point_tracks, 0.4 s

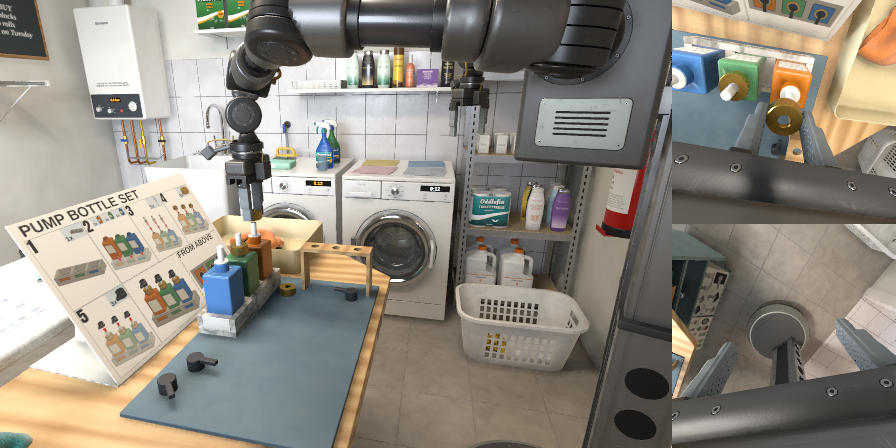R 395 -279 1200, 2 95 32, 86 -18 47, 110. L -181 -25 877, 3 95 31, 30 -31 90, 36. Base. Camera 453, -1 -95 -32
0: (470.1, 87.7, 1.162)
1: (451.0, 131.4, 1.170)
2: (481.5, 128.5, 1.231)
10: (246.9, 156.8, 0.839)
11: (258.4, 208.0, 0.902)
12: (245.8, 215.3, 0.852)
base: (0.000, 0.000, 0.000)

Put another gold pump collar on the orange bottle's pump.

0: (470.1, 87.6, 1.161)
1: (450.9, 131.3, 1.168)
2: (481.6, 128.4, 1.230)
10: (245.7, 157.8, 0.848)
11: (255.3, 209.1, 0.906)
12: (246.2, 214.8, 0.867)
